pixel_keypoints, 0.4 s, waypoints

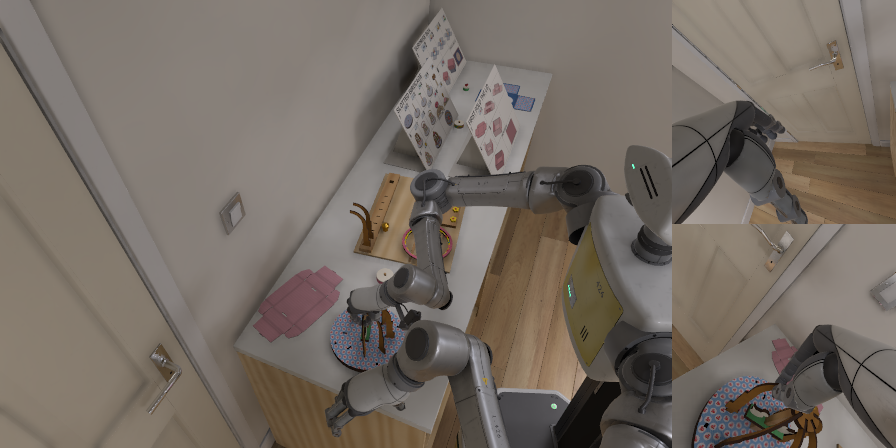R 70 256 1296, 2 59 81, -99 -13 11, 0, tips 17 43 134, 18 57 135, 7 49 68, -11 47 60. L 57 340 908, 7 68 73, 97 -21 9, 104, tips 9 10 133, 25 -112 135, 6 -113 135, -11 -113 131. Base. Camera 1310, -7 -68 -73

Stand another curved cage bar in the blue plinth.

R528613503529646503523644502t502526488i505474487m500500500r500500500 L528730500562762500497786500 B500500500
